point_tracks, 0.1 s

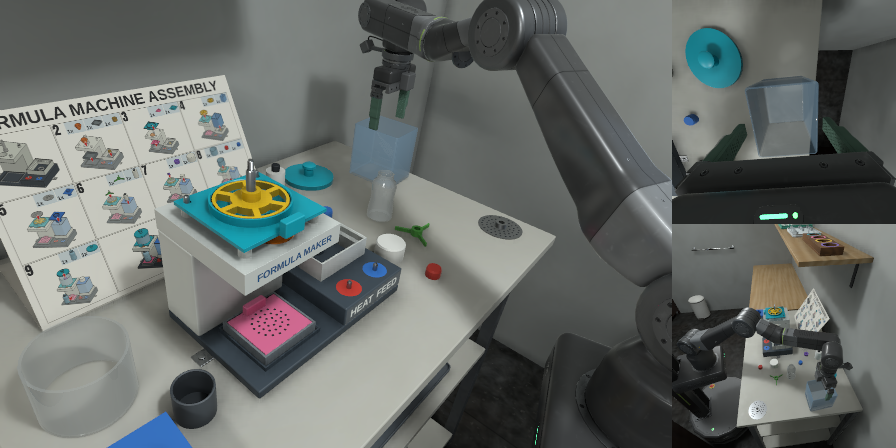R 121 -248 1088, -9 84 54, 60 -38 71, 110. Base. Camera 516, 9 -84 -54
0: (395.0, 65.0, 1.024)
1: (371.7, 123.7, 1.042)
2: (400.4, 111.4, 1.134)
base: (0.000, 0.000, 0.000)

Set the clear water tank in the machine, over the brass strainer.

0: (393.0, 74.8, 1.036)
1: (369.9, 132.6, 1.054)
2: (398.5, 119.7, 1.146)
